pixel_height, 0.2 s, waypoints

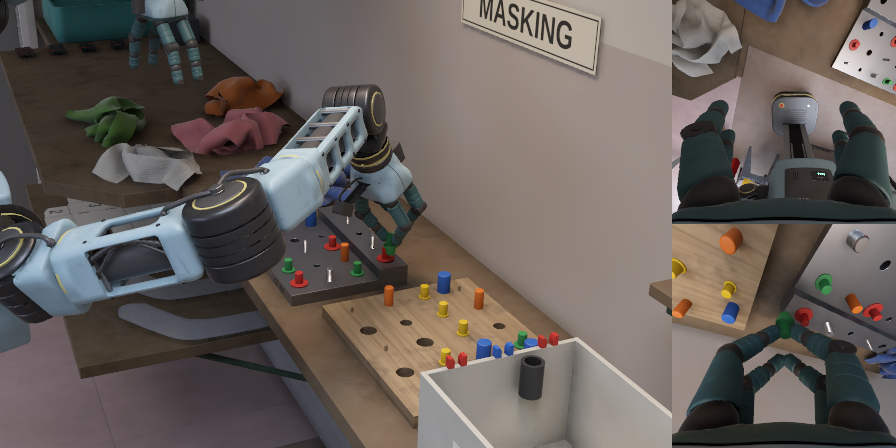R 88 568 1296, 30 90 33, -75 1 66, 6, tips 18 -10 131, 19 13 132, -19 6 130, -19 -5 130. L -279 396 1554, 0 100 0, 67 0 -74, 112, tips 19 66 131, 19 -66 131, -19 -66 131, -19 66 131. Base. Camera 667, 0 40 92, 100 0 0

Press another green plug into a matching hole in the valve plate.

R336204098501484501494t500512495i500482492m500486493r500514493 L164066271500500500500 B500500500
